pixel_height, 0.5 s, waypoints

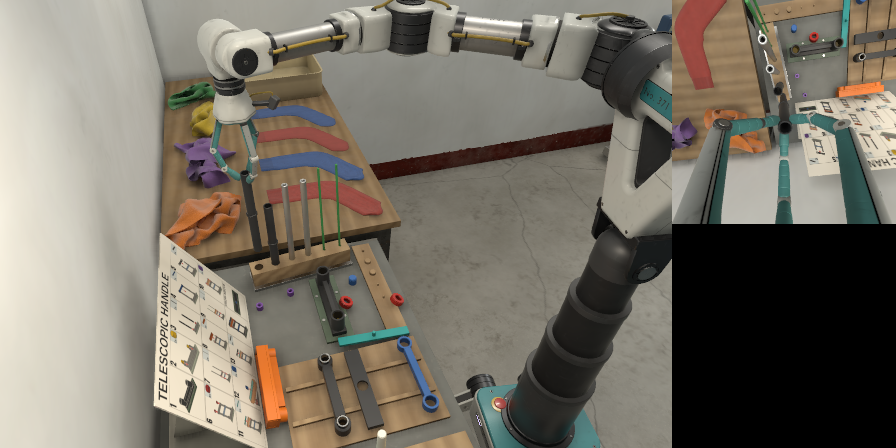R -213 599 870, 0 100 0, -39 0 -92, 17, tips 0 -13 199, 14 8 199, -13 8 199. Base. Camera 951, -1 65 76, 100 2 0

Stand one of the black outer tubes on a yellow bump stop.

R263171387500500500485t500509497i487492495m512493496 B500500500
